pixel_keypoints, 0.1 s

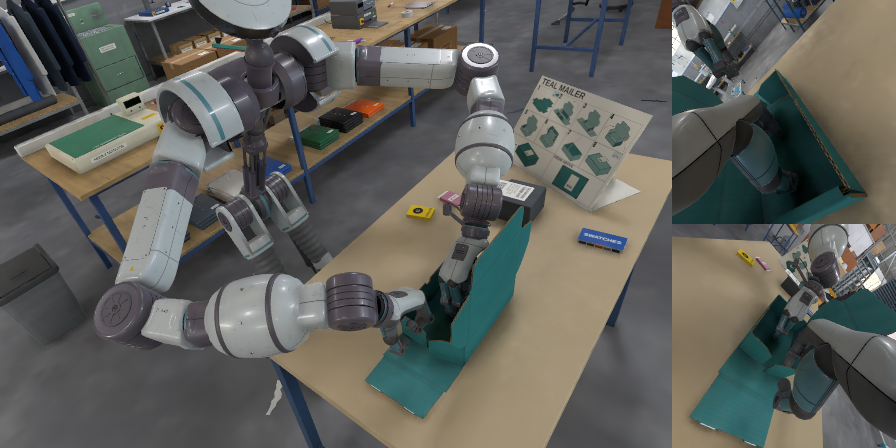R 163 240 904, 35 81 48, 66 -57 49, 12, tips 24 35 134, 26 80 135, 9 54 92. L 316 191 1084, 29 83 48, 66 -54 52, 46, tips 20 -11 153, 21 -102 154, 9 -54 93. Base. Camera 1673, -17 -78 -60

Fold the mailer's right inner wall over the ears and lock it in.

R556645491560710503571690506t500496500i499504500 L617564510632604512617632509t501499500i501498501m500500500 B500500500
